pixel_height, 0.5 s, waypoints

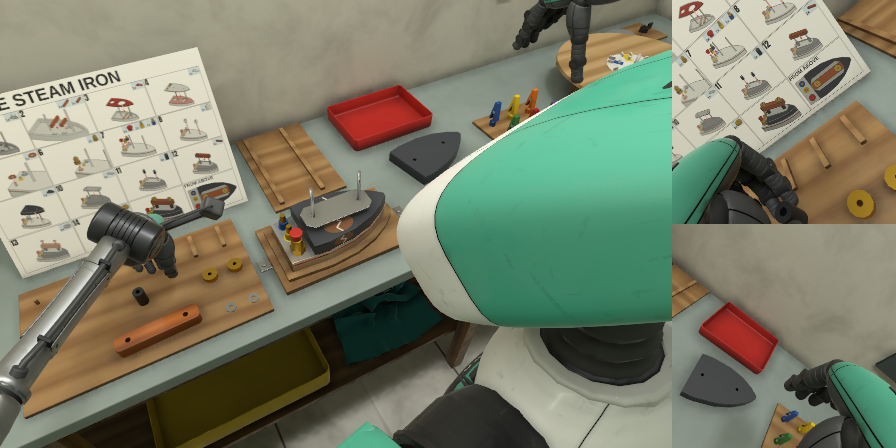R 319 352 650, 0 100 0, -45 0 89, 96, tips 15 -12 123, 21 106 124, 4 106 125, -13 107 122, -28 104 102. L -281 581 434, 0 100 0, 46 0 -89, 9, tips 15 -34 124, 21 -59 125, 4 -57 125, -13 -52 121, -28 -54 110. Base. Camera 655, -1 75 67, 100 2 0

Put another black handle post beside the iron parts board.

R547056303 L174277036500499501491t501494498i500505498m500503499r500499500l500500500
